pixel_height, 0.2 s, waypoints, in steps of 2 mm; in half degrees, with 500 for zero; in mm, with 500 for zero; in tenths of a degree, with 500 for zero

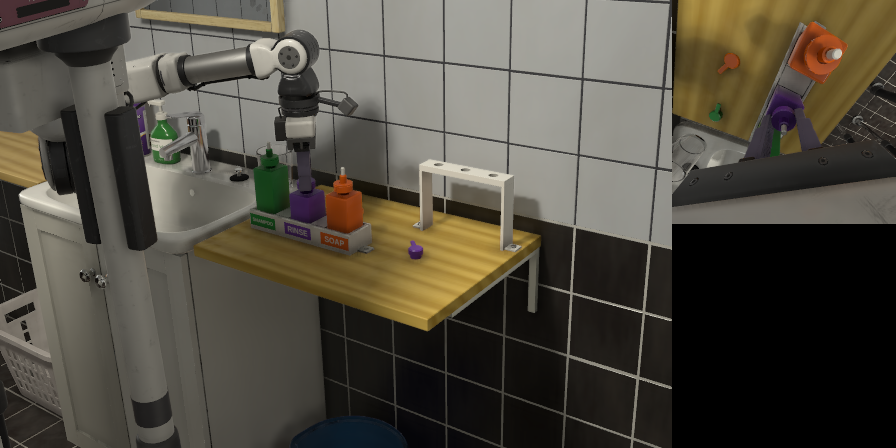R -81 540 1492, 1 100 0, 1 0 -100, 31. Base. Camera 1363, -2 39 92, 100 5 0

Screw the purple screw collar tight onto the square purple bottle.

R304180411500508500510 B499500500
